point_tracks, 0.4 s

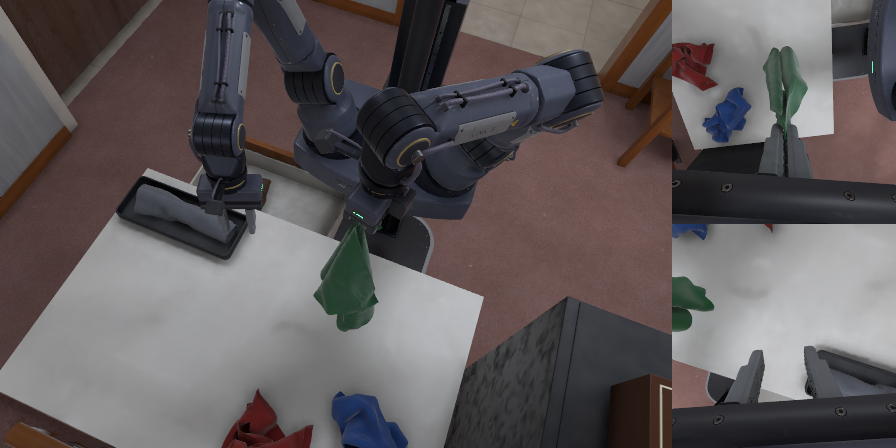R -190 5 937, 0 66 75, -100 0 -1, 40. L 56 -2 730, -4 47 88, 57 -72 41, 2. Base. Camera 1940, 5 -47 -88
0: (228.1, 181.0, 0.848)
1: (253.4, 225.7, 0.937)
2: (222.9, 225.8, 0.937)
10: (382.0, 178.4, 0.625)
11: (375.5, 216.5, 0.735)
12: (367.8, 226.8, 0.726)
base: (0.000, 0.000, 0.000)

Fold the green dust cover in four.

0: (216.4, 183.4, 0.863)
1: (247.5, 228.2, 0.946)
2: (217.5, 234.7, 0.940)
10: (373.5, 171.5, 0.633)
11: (369.7, 211.7, 0.743)
12: (359.7, 218.8, 0.736)
